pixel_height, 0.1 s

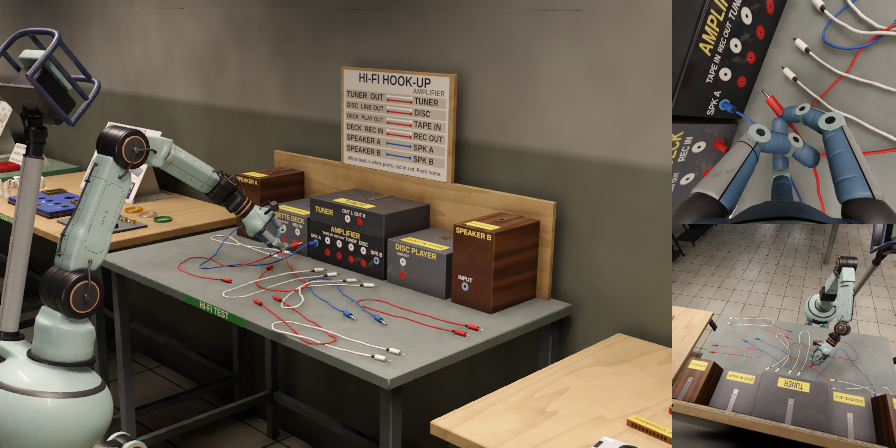R -142 670 2424, 72 69 7, -60 67 -45, 13, tips 0 29 102, 8 2 143, -7 -2 141. Base. Camera 745, 0 24 97, 100 0 0

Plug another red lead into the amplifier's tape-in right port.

R298250056493468496498t500500499i488498494m515499491
